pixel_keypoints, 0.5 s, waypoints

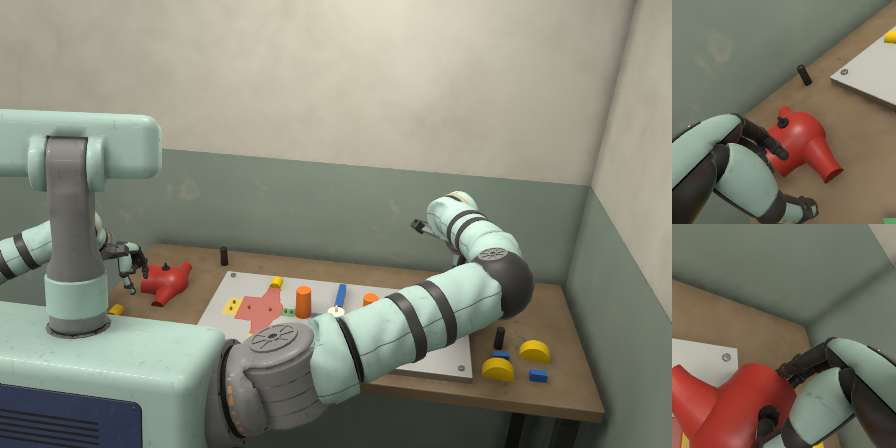R 261 117 1225, -6 90 44, 77 -23 59, 47, tips 14 10 94, 21 70 109, 2 69 106. L -409 119 1274, 20 88 43, -18 46 -87, 29, tips 13 -11 105, 13 -68 105, 5 -36 63. Base. Camera 760, 4 -89 -45

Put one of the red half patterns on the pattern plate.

R618517494595597506619595484t499506497i499490500m500488497 L238529496263613485276592490t500500500i500500500m500500499 B500500500
